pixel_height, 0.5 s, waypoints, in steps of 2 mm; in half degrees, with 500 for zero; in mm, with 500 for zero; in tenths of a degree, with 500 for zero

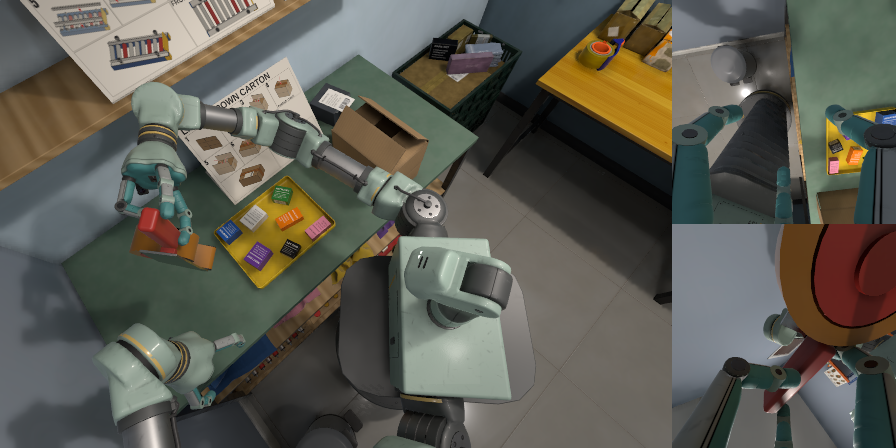R -313 440 190, 12 7 -99, 96 26 13, 83, tips 0 10 123, 39 38 147, -73 41 146. L -276 662 2, 0 100 1, -90 0 44, 103, tips 0 60 147, 51 -30 147, -51 -30 147. Base. Camera 1782, -4 91 40, 100 5 0

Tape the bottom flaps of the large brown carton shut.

R152225672500500500486t500514481i489471498m504484503 L213357561499501500501t500500500i500499500m500500500 B449449356
